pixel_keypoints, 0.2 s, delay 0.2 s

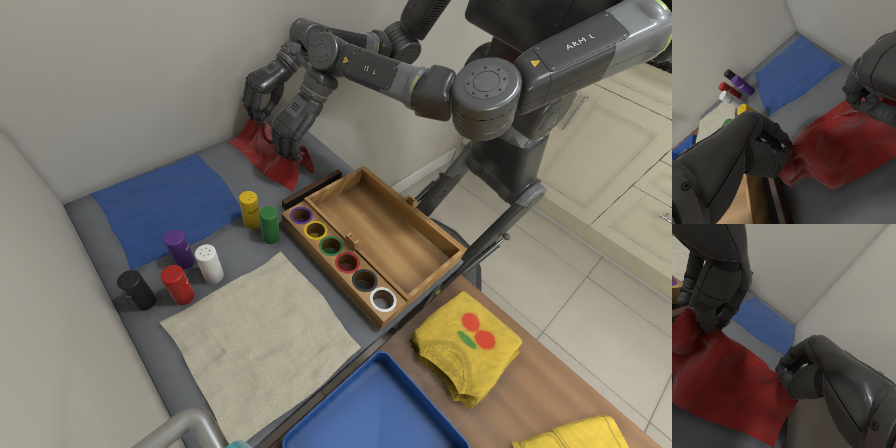R -184 -263 861, -28 75 60, -70 27 -66, 0, tips 18 53 119, 23 60 126, 4 54 124, -13 53 122, -28 54 109. L -102 -174 798, -3 54 84, 76 -53 37, 0, tips 18 -49 120, 23 -61 126, 4 -56 124, -12 -54 122, -27 -55 109. Base. Camera 608, 8 -62 -78

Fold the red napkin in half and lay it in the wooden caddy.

R432258480t502517490i498481492m501494497r500500500l500500500 L450311478t501480489i497520492m500505498r500500500l500500500 B500500500
